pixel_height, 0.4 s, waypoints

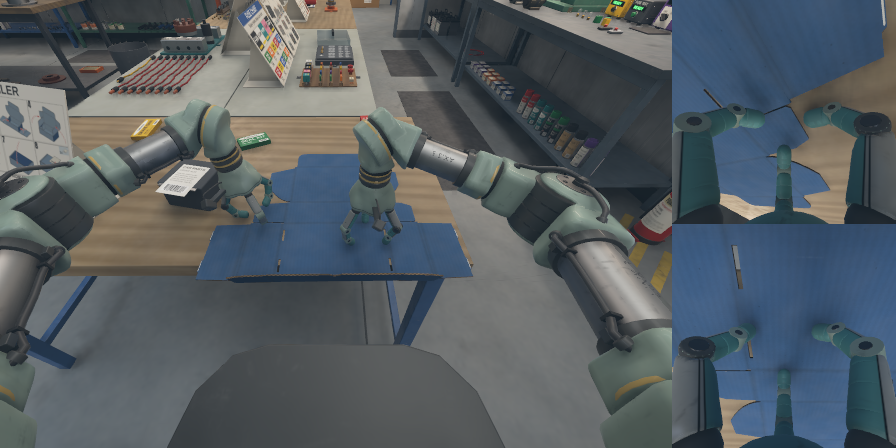R 73 473 428, 0 100 0, -88 0 47, 72, tips 0 -44 147, 38 22 146, -38 22 146. L -189 477 492, 21 98 1, -98 21 -3, 47, tips 0 32 133, 27 -16 133, -27 -16 133. Base. Head 0 46. Camera 490, 0 72 69, 100 0 0

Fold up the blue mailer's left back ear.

R366236002501499500510t500498500i509502503m498503501 L263214004500502500499t500500499i500500500m500499500 B500500500
